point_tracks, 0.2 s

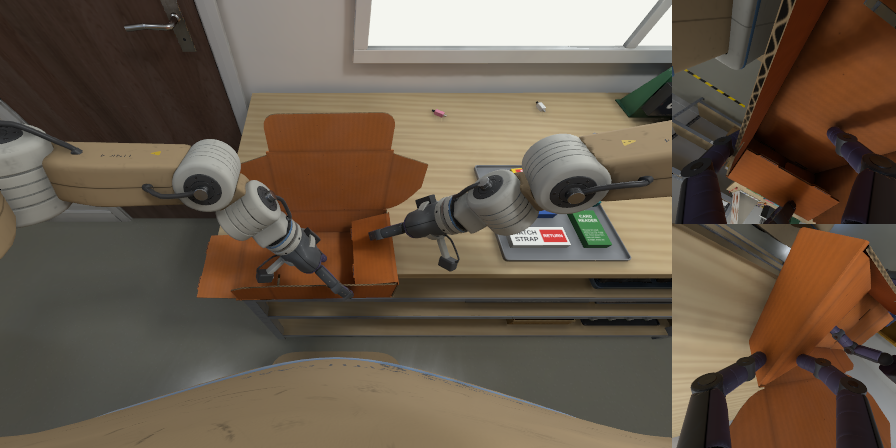R 97 16 583, -53 19 83, -81 20 -56, 34, tips 0 -28 144, 0 22 143. L -3 101 575, 51 51 70, -47 -52 72, 93, tips 0 58 145, 0 -51 146. Base. Head 0 58. Camera 1400, 0 -52 -85
0: (431.4, 219.1, 0.484)
1: (392.8, 228.2, 0.598)
2: (373.6, 233.9, 0.568)
3: (0.000, -0.028, 0.144)
4: (0.000, 0.022, 0.143)
10: (297.1, 246.7, 0.491)
11: (321.3, 257.0, 0.615)
12: (347.9, 293.9, 0.534)
13: (0.000, 0.058, 0.145)
14: (0.000, -0.051, 0.146)
base: (0.000, 0.000, 0.000)
head: (0.001, 1.019)

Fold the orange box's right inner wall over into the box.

0: (430.0, 221.0, 0.481)
1: (397.5, 229.9, 0.603)
2: (367.4, 236.8, 0.560)
3: (0.000, -0.042, 0.146)
4: (0.000, 0.043, 0.147)
10: (295.9, 251.9, 0.502)
11: (321.6, 267.1, 0.618)
12: (344.6, 296.9, 0.544)
13: (0.000, 0.053, 0.146)
14: (0.000, -0.048, 0.146)
